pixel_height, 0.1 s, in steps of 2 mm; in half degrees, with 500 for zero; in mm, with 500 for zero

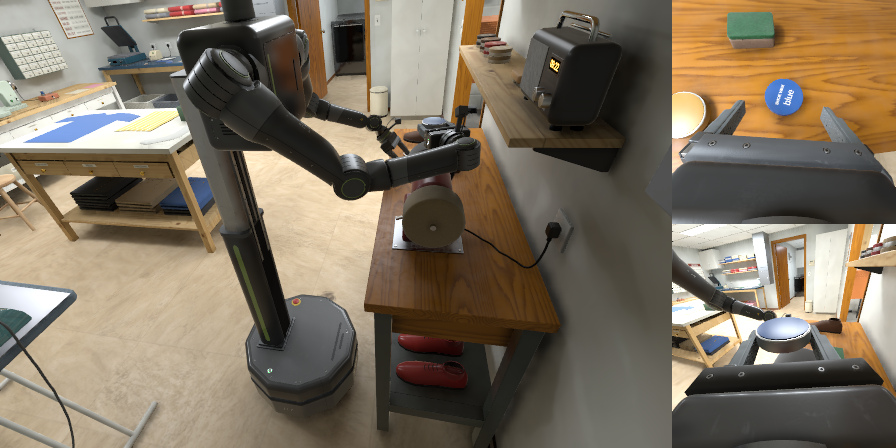R 261 364 948, -14 1 99, 99 0 14, 69. L 251 637 1306, 64 72 -26, -37 -1 -93, 110. Camera 1553, -5 59 80, 100 9 0

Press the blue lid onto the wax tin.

R432126595500500500490 L407161452500500499500
